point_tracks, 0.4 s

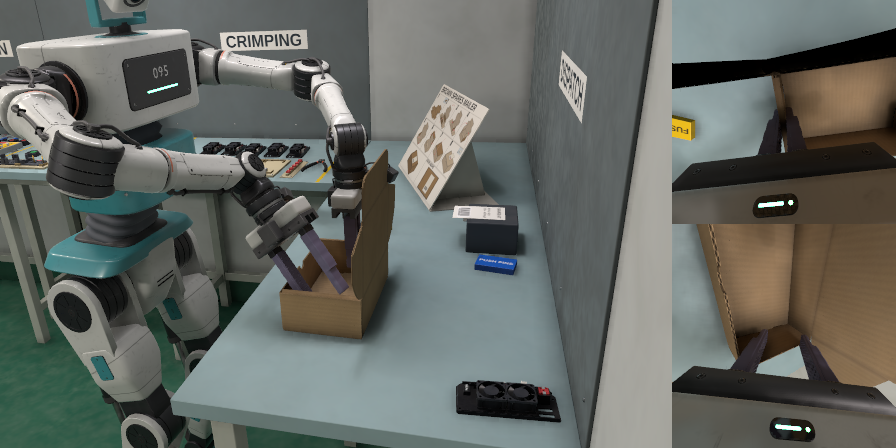R -17 123 997, 57 82 -4, 69 -50 -53, 60. L 38 75 1200, 5 93 38, -27 38 -89, 9. Base. Camera 564, -5 -92 -38
0: (286.9, 236.6, 1.002)
1: (310.2, 302.9, 1.018)
2: (341.4, 283.2, 0.976)
10: (350.5, 205.4, 1.155)
11: (351.2, 261.8, 1.187)
12: (354.5, 255.9, 1.213)
base: (0.000, 0.000, 0.000)

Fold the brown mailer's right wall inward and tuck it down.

0: (286.9, 244.9, 1.000)
1: (309.5, 311.4, 1.016)
2: (340.9, 292.3, 0.974)
10: (350.8, 209.4, 1.159)
11: (351.8, 264.5, 1.196)
12: (354.2, 260.3, 1.214)
